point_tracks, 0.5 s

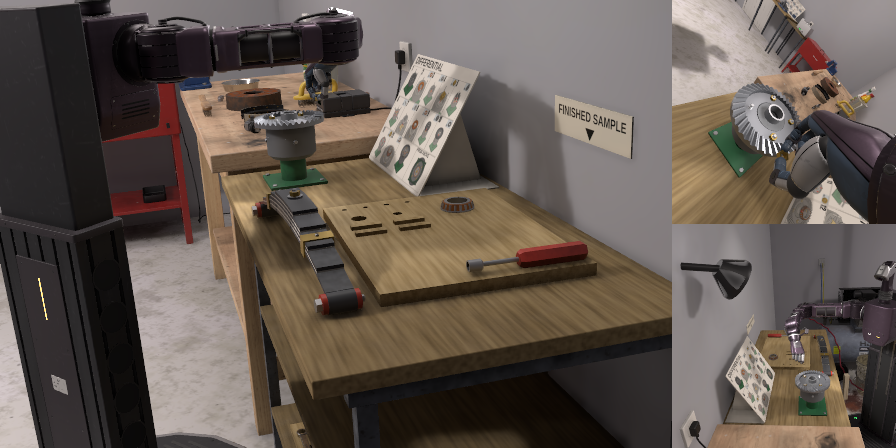R -41 -286 1907, 7 95 31, -50 -23 84, 4, tips 15 27 90, 15 48 91, 5 38 53, -9 35 47, -18 35 43. Base. Camera 514, -7 -95 -31
0: (313.1, 47.9, 1.871)
1: (319.8, 100.7, 1.897)
2: (314.9, 99.6, 1.917)
3: (0.015, 0.027, 0.090)
4: (0.015, 0.048, 0.091)
5: (0.005, 0.038, 0.053)
6: (-0.009, 0.035, 0.047)
7: (-0.018, 0.035, 0.043)
base: (0.000, 0.000, 0.000)

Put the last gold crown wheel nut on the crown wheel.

0: (275.3, 56.8, 1.912)
1: (283.5, 107.9, 1.943)
2: (276.9, 107.6, 1.954)
3: (0.016, 0.031, 0.089)
4: (0.016, 0.043, 0.089)
